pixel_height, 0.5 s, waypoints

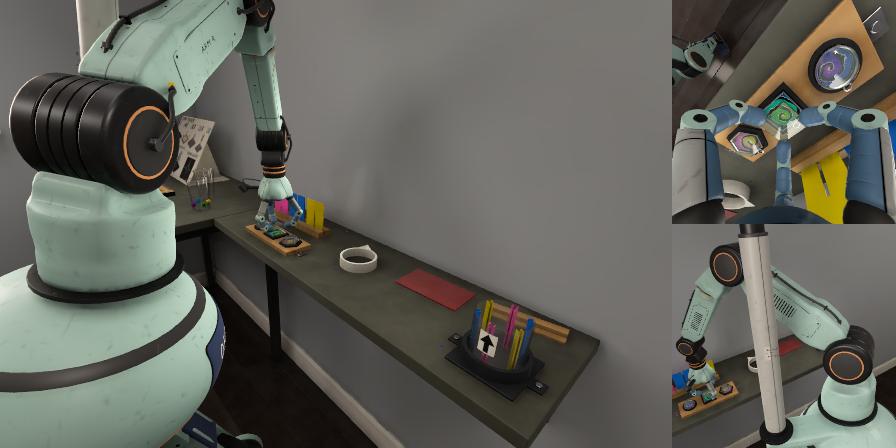R -162 372 921, 0 100 1, 56 -1 83, 40, tips 0 -29 132, 24 13 132, -24 14 132. Base. Camera 410, 0 36 93, 100 -1 0

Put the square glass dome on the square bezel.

R277228032500500500485t500503499i494498498m506497497
